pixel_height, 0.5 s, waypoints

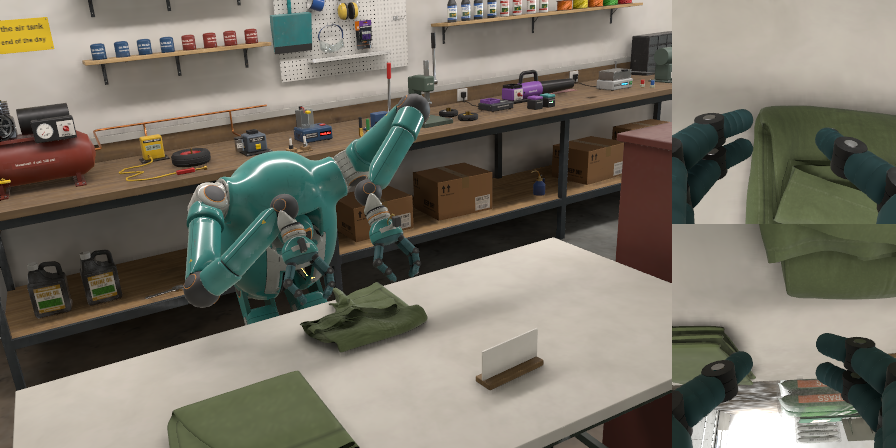R -105 644 1340, 27 77 -58, 91 0 42, 44, tips 0 -31 146, 12 30 147, -12 30 147. L 116 650 1442, 30 77 -56, -89 1 -46, 44, tips 0 31 145, 12 -29 147, -12 -30 147. Base. Camera 781, -3 33 94, 100 8 0

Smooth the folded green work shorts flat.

R329296133533497511497t500501500i500498500m500498500 L396279128529504520490t500496500i500503500m500504499
